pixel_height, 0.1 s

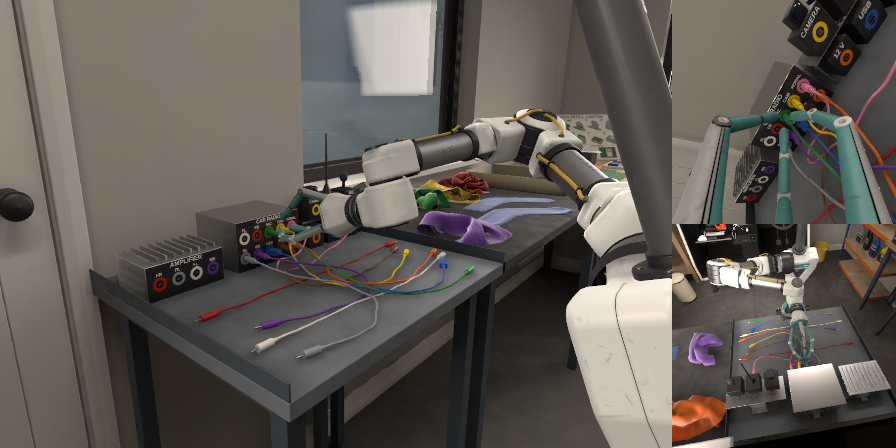R -107 259 952, -70 30 65, 22 95 -21, 21, tips 0 -17 200, 15 9 199, -15 9 199. Base. Camera 357, 0 26 97, 100 0 0

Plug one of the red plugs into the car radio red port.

R298215119494518494500t500499500i501500500m500500500
